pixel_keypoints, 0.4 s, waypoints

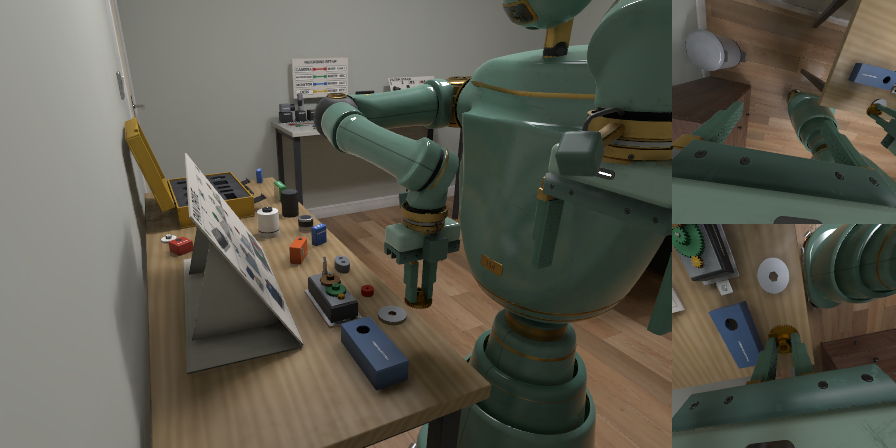R 138 112 702, 2 92 38, 92 -17 36, 20. L 238 54 389, 2 92 38, -39 -35 86, 110. Base. Camera 476, -1 -92 -38

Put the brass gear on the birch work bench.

R585559537572655536589648532 L788393501 B500500500
